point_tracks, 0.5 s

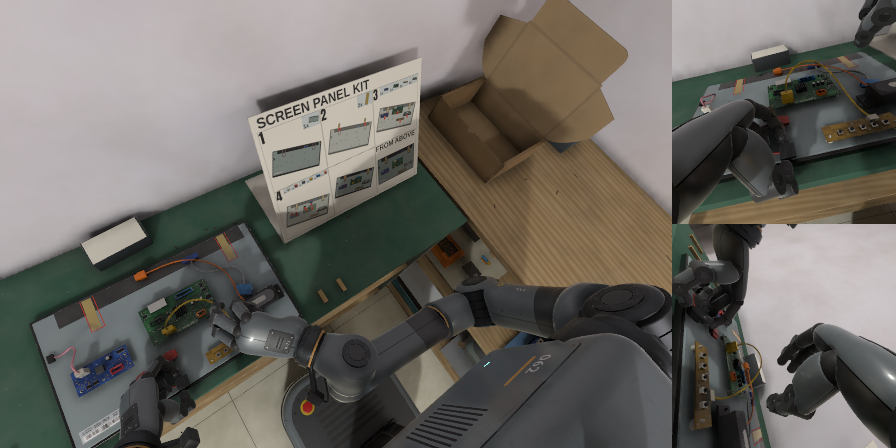R -177 158 588, -64 -28 72, -70 -19 -69, 42, tips 16 18 124, 26 76 124, 6 76 125, -13 41 66. L -284 293 614, 17 18 97, 68 68 -25, 13, tips 18 -26 107, 26 -67 109, 6 -44 75, -13 -40 67. Base. Camera 733, 18 -42 -89
0: (268.0, 351.3, 0.502)
1: (249.7, 313.3, 0.610)
2: (217.7, 313.1, 0.567)
3: (0.016, 0.018, 0.124)
4: (0.026, 0.076, 0.124)
5: (0.006, 0.076, 0.125)
6: (-0.013, 0.041, 0.066)
10: (129.3, 405.9, 0.498)
11: (184.8, 390.6, 0.610)
12: (174.5, 375.9, 0.618)
13: (0.018, -0.026, 0.107)
14: (0.026, -0.067, 0.109)
15: (0.006, -0.044, 0.075)
16: (-0.013, -0.040, 0.067)
base: (0.000, 0.000, 0.000)

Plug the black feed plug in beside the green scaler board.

0: (268.0, 351.3, 0.502)
1: (249.5, 313.3, 0.610)
2: (217.9, 313.1, 0.567)
4: (0.026, 0.076, 0.125)
10: (128.4, 406.4, 0.498)
11: (183.3, 389.7, 0.611)
12: (175.3, 378.1, 0.618)
13: (0.018, -0.031, 0.107)
14: (0.026, -0.062, 0.109)
15: (0.006, -0.044, 0.074)
